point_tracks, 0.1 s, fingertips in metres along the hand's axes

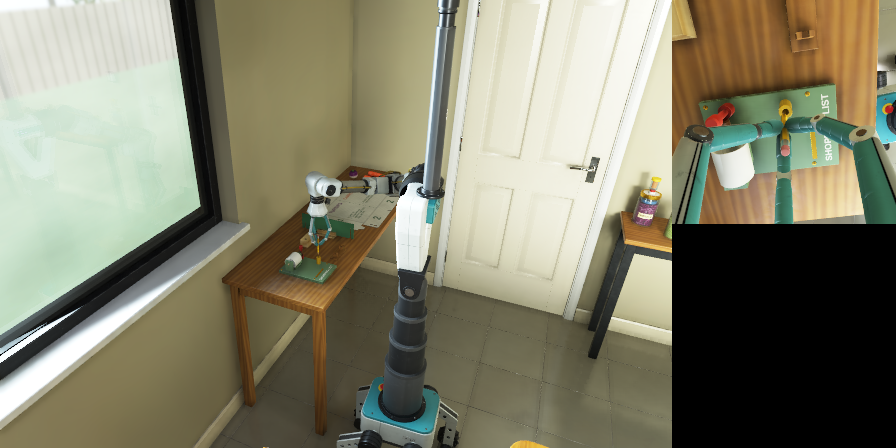R -79 82 2097, 0 87 48, 46 43 -77, 2, tips 0 -7 199, 8 3 200, -6 4 200. Base. Camera 2009, 0 -87 -48
0: (316.5, 217.6, 2.039)
1: (315.9, 240.6, 2.106)
2: (318.1, 242.9, 2.089)
3 thumb: (0.000, -0.007, 0.199)
4 index: (0.008, 0.003, 0.200)
5 middle: (-0.006, 0.004, 0.200)
base: (0.000, 0.000, 0.000)

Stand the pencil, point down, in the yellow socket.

0: (316.5, 218.3, 2.038)
1: (316.0, 241.4, 2.103)
2: (318.0, 243.5, 2.088)
3 thumb: (0.000, 0.002, 0.196)
4 index: (-0.001, -0.005, 0.196)
5 middle: (0.001, -0.003, 0.197)
